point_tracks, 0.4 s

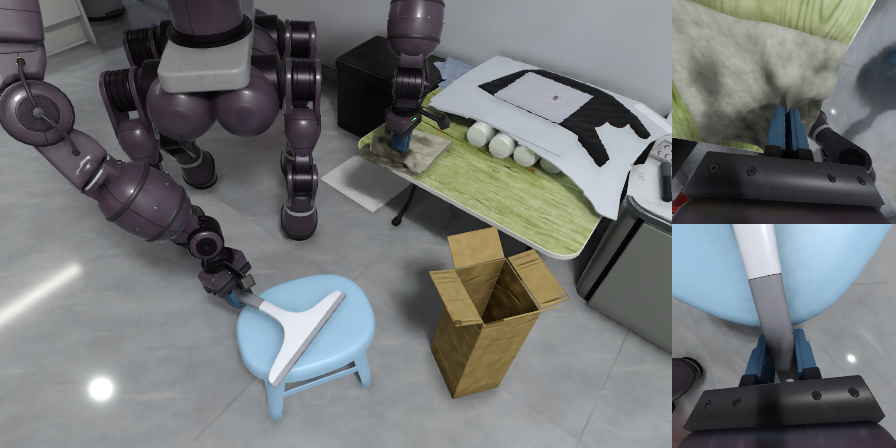R -215 160 1008, 28 77 58, -54 62 -57, 26. L 169 -209 1184, 0 69 73, -59 59 -55, 4. Camera 1053, -1 -69 -72
0: (214.9, 255.6, 0.938)
1: (244.7, 287.7, 1.021)
2: (231.1, 302.3, 0.995)
10: (404.9, 102.4, 1.097)
11: (397.6, 145.2, 1.177)
12: (402.3, 140.8, 1.191)

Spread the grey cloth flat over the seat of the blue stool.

0: (214.9, 255.6, 0.938)
1: (241.0, 291.7, 1.013)
2: (235.0, 298.2, 1.002)
10: (404.6, 103.0, 1.097)
11: (397.8, 145.5, 1.178)
12: (401.7, 141.7, 1.189)
